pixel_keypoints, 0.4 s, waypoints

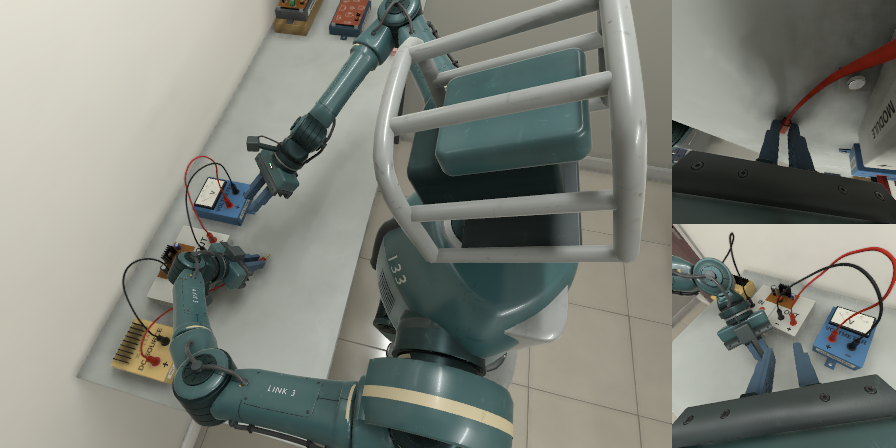R -189 -53 905, -64 63 45, -43 -77 47, 26. L -196 94 993, 52 -1 85, -67 -62 40, 13. Base. Camera 909, -5 -51 -86

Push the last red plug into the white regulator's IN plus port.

L382559489417548488422556493 B500500500
